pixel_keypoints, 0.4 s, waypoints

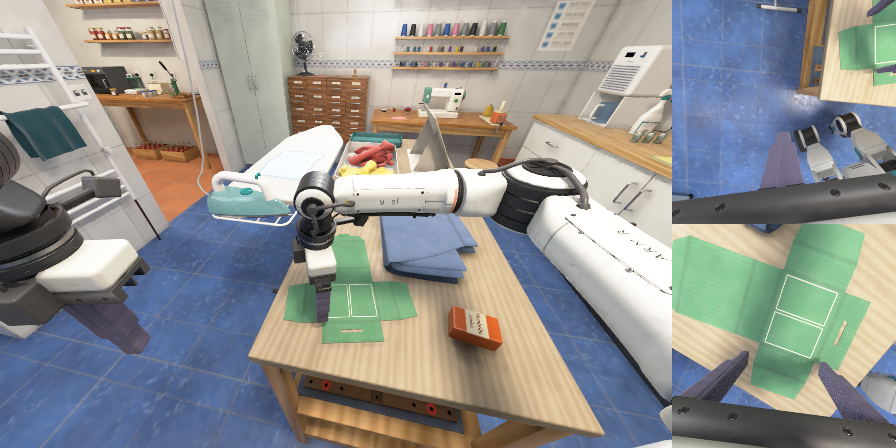R -43 154 515, -4 77 64, 22 63 -75, 116. L -277 162 309, 0 80 60, 100 -3 4, 0. Base. Camera 1314, 0 -80 -60

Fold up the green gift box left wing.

R505544490477564463516628534 L340567778377636720362637720 B500500500
